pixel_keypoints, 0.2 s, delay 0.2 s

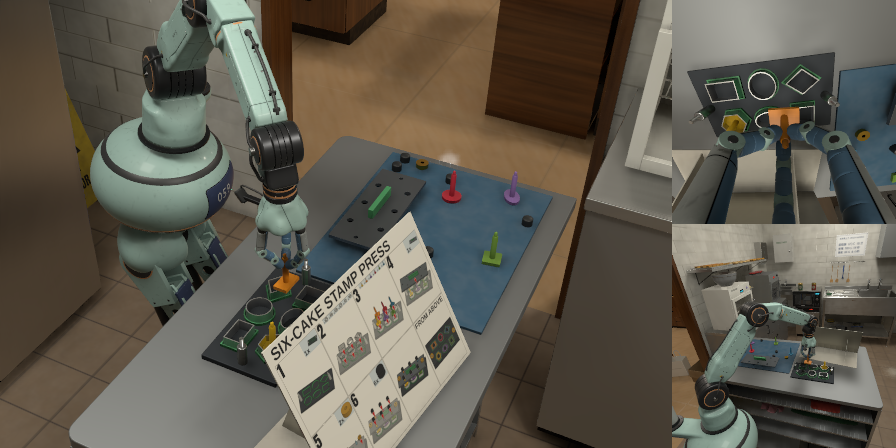R -94 67 1667, 2 79 62, 89 -29 35, 6, tips 0 -11 145, 11 6 146, -9 4 145. Base. Camera 1211, 2 -79 -61

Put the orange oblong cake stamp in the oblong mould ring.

R407519477407600478417594477t500511494i485491490m514494491
